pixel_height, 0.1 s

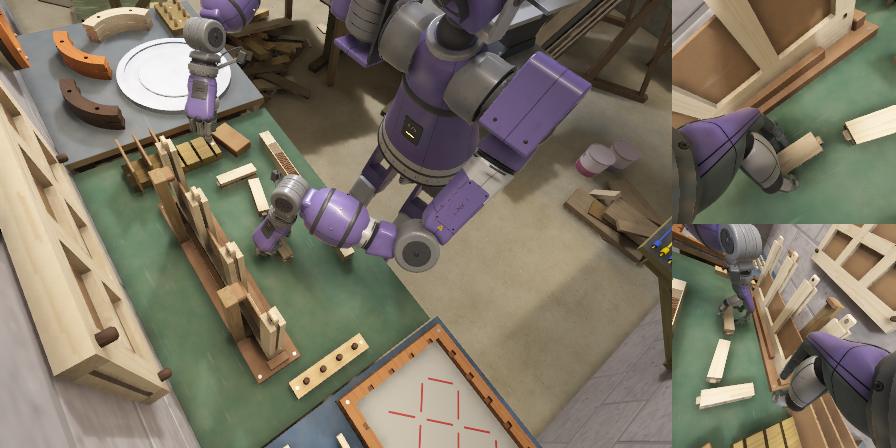R -204 745 676, 0 100 0, -9 0 -100, 10, tips 15 29 124, 15 65 126, 6 43 74, -10 40 66. L -18 897 462, 32 92 23, 75 -40 53, 45, tips 15 -17 125, 24 -77 126, 6 -78 125, -10 -40 66. Base. Camera 927, 13 85 50, 99 -15 0

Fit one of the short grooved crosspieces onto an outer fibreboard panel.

R210132182500500500499t500500500i500500500m500499499r500500500 L276240031500500500490t500495500i500506500m500505500r500500500
